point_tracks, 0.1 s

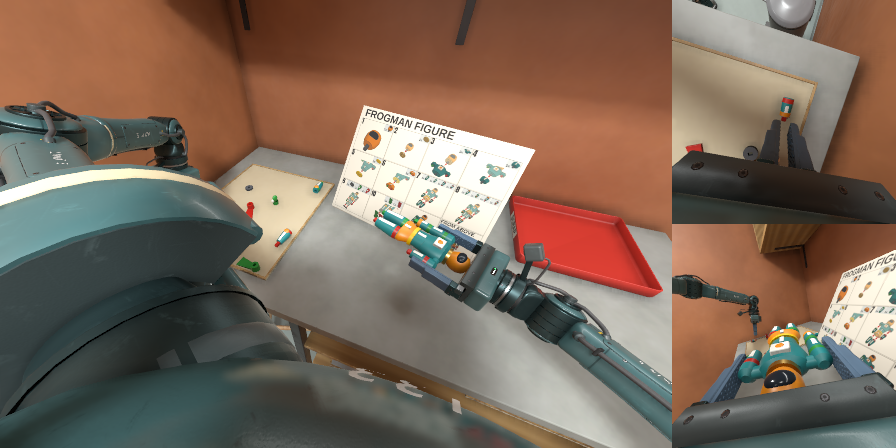R 180 42 491, -75 -50 43, 66 -52 54, 102. L -414 -40 713, -7 85 53, -94 -23 24, 12. Base. Head 47 44. Camera 526, 0 -72 -69
0: (494.1, 283.1, 0.439)
1: (414.0, 264.7, 0.457)
2: (443.5, 228.1, 0.524)
10: (173.6, 166.5, 0.650)
11: (180.2, 207.2, 0.717)
12: (189.5, 209.7, 0.709)
base: (0.000, 0.000, 0.000)
head: (0.819, 0.767)

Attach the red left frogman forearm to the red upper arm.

0: (494.2, 283.0, 0.439)
1: (415.4, 262.8, 0.460)
2: (442.5, 229.3, 0.520)
10: (174.1, 167.5, 0.652)
11: (178.7, 207.5, 0.721)
12: (191.9, 211.0, 0.709)
